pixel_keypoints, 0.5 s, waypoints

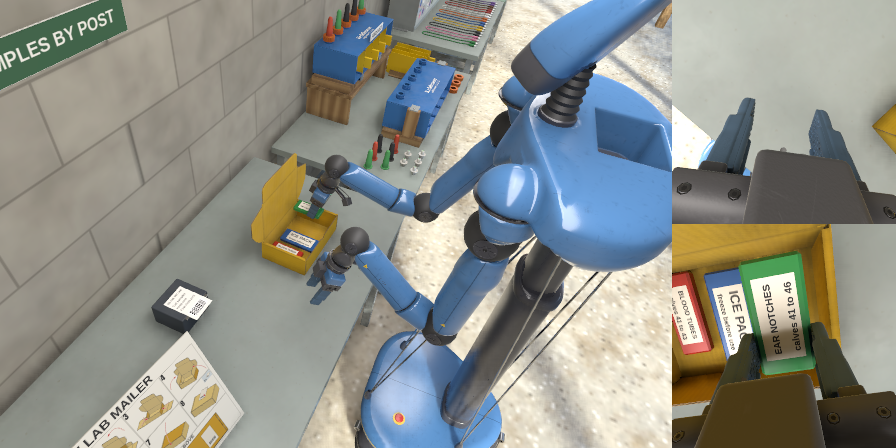R -74 -51 1600, -34 58 74, 41 -62 67, 49. L -62 192 1290, -49 66 57, -20 -72 67, 52. Base. Camera 1207, 9 -71 -70

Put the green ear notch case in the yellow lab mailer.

R488444501473484503480469499 L498561500 B500500500
